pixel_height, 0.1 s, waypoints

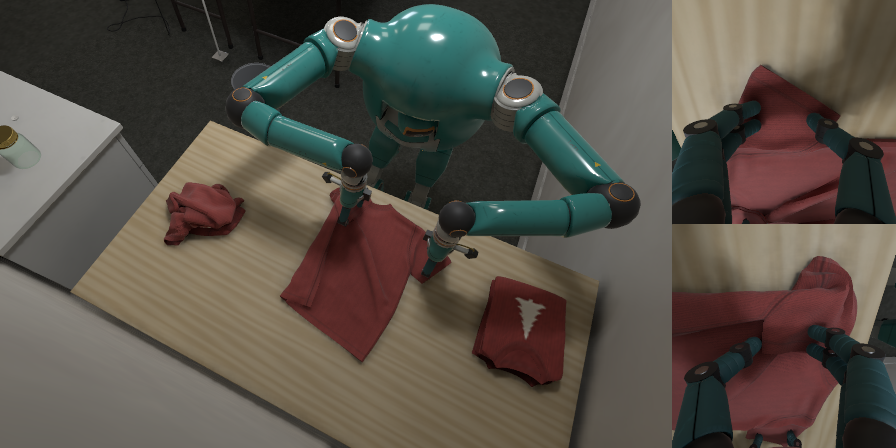R 51 918 494, 0 100 1, 43 -1 90, 51, tips 0 -34 145, 12 34 147, -12 33 147. L 254 931 360, 0 100 1, -45 0 -89, 51, tips 0 34 146, 12 -33 147, -12 -34 147. Base. Camera 950, 1 90 44, 100 -1 0

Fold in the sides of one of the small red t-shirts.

R350211030500500500499t500501500i500498500m500500500 L429259017500500500499t500500500i500500500m500500500 B500500500
